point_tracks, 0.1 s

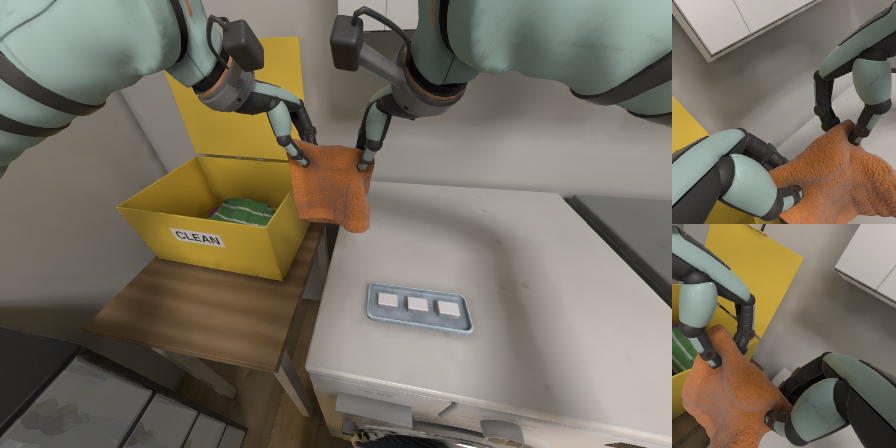R 37 -86 309, -27 68 68, 3 -70 72, 7, tips 14 32 103, 17 52 105, 4 52 104. L -44 -95 324, 34 75 57, -35 66 -66, 6, tips 14 -33 103, 18 -52 105, 4 -51 104. Base. Head 6 24. Camera 469, -3 -75 -66
0: (403.2, 57.8, 0.228)
1: (362.3, 165.7, 0.300)
2: (361.2, 155.9, 0.319)
3: (0.014, 0.032, 0.103)
4: (0.017, 0.052, 0.105)
5: (0.004, 0.052, 0.104)
10: (260.7, 60.6, 0.255)
11: (300.2, 161.5, 0.315)
12: (308.2, 153.1, 0.332)
13: (0.014, -0.033, 0.103)
14: (0.018, -0.052, 0.105)
15: (0.004, -0.051, 0.104)
base: (0.000, 0.000, 0.000)
head: (0.106, 0.418)

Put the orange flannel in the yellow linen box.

0: (403.5, 57.7, 0.228)
1: (362.3, 164.1, 0.302)
2: (361.5, 156.9, 0.317)
3: (0.015, 0.046, 0.097)
4: (0.017, 0.041, 0.101)
5: (0.004, 0.047, 0.102)
10: (259.7, 60.6, 0.255)
11: (300.3, 160.5, 0.317)
12: (306.5, 154.0, 0.330)
13: (0.015, -0.046, 0.098)
14: (0.017, -0.041, 0.101)
15: (0.003, -0.047, 0.102)
base: (0.008, 0.047, 0.031)
head: (0.105, 0.418)
